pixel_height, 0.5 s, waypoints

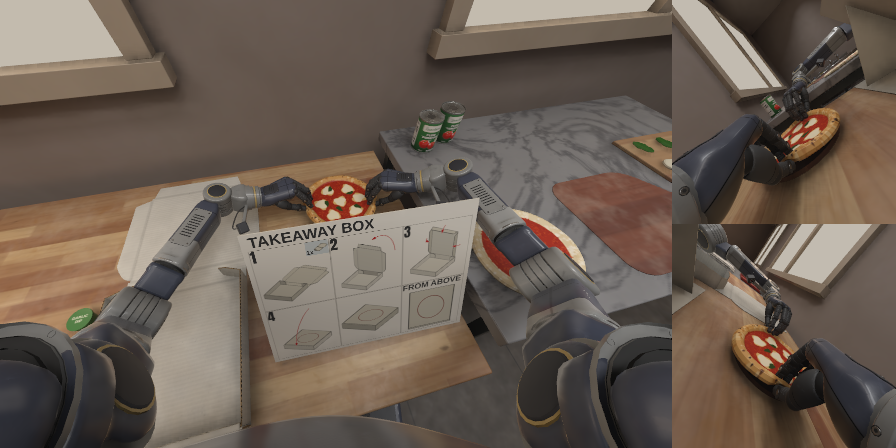R 112 543 477, -48 87 9, -86 -49 15, 7, tips 15 34 125, 21 55 126, 4 58 127, -13 56 121, -28 49 109. L -87 542 462, 61 76 20, -72 65 -25, 4, tips 16 -35 125, 22 -54 127, 4 -54 126, -12 -49 122, -28 -48 109. Base. Head 0 54. Camera 581, 0 81 59, 100 0 0

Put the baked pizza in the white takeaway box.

R373187094501500508493t501510497i500493498m500494497r500500500l500500500 L305191095500500501496t501488496i499508497m500504498r500501499l500500500 B500500500
